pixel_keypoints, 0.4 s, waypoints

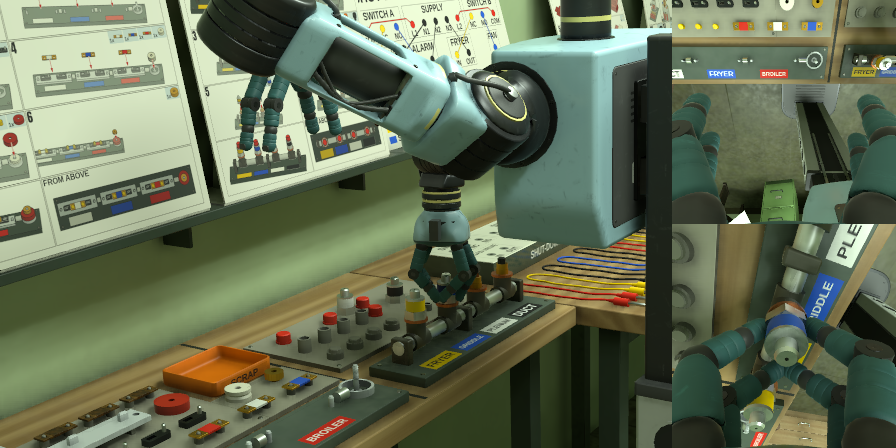R 166 109 1734, 3 99 15, 95 2 -32, 24, tips 19 -18 130, 19 21 131, -19 5 126, -19 -5 126. L -56 -116 1415, 6 97 23, 60 -22 77, 112, tips 19 66 131, 19 -66 131, -19 -66 131, -19 66 131. Base. Camera 597, -5 -97 -23

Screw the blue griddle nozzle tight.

R601488503594596510602604503t500521491i500464482m500483490r500516490 L449219500487351500421375500 B500500500
